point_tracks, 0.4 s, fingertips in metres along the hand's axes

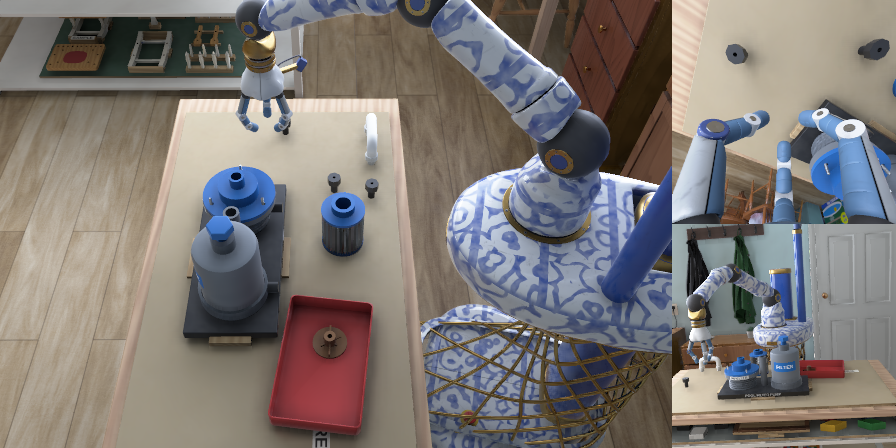R -149 -221 1360, -1 62 78, 1 78 -62, 39, tips 0 -28 146, 24 14 147, -24 14 146. Base. Camera 1874, 0 -62 -78
0: (260.8, 75.1, 1.266)
1: (266.3, 110.7, 1.378)
2: (264.7, 129.7, 1.341)
3 thumb: (0.000, -0.028, 0.146)
4 index: (0.024, 0.014, 0.147)
5 middle: (-0.024, 0.014, 0.146)
base: (0.000, 0.000, 0.000)

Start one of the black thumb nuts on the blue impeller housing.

0: (274.4, 66.5, 1.342)
1: (275.0, 100.9, 1.454)
2: (281.3, 118.1, 1.419)
4 index: (0.024, 0.014, 0.146)
5 middle: (-0.025, 0.014, 0.146)
